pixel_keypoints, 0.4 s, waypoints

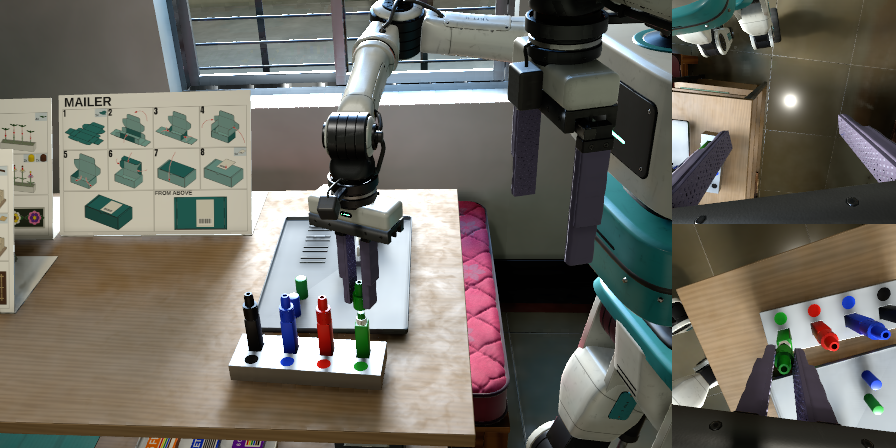R 36 107 1134, 7 87 50, -85 -21 48, 21. L 214 -9 761, 7 86 51, 16 49 -86, 128. Base. Camera 1591, -7 -86 -51

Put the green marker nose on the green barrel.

R519519508529623513517617504 L720317500
